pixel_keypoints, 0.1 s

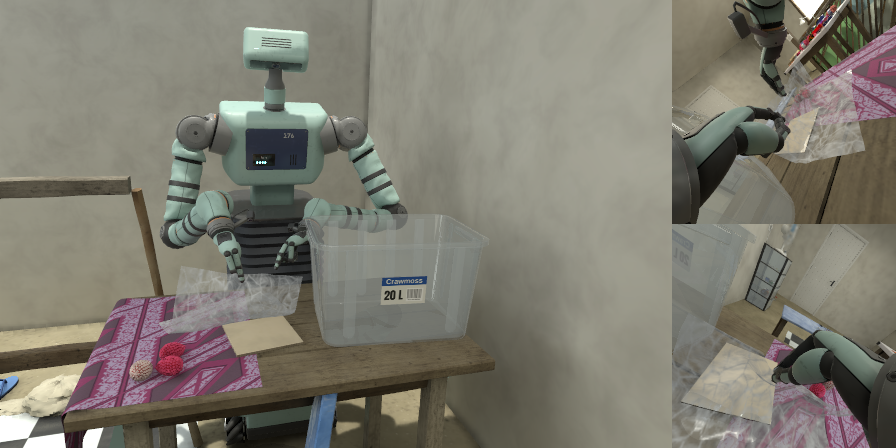R -222 125 1055, 30 95 12, 17 8 -98, 0, tips 11 36 105, 14 45 106, 5 38 53. L -125 121 1211, -16 98 -14, 33 18 92, 0, tips 28 -66 79, 25 -92 102, 5 -34 53. Camera 1109, 2 -97 -24

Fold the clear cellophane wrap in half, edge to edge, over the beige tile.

R390506523406577512405578506t503515495i503485494m500500500 L462499503456564503453563503t500500500i500499500m500500500
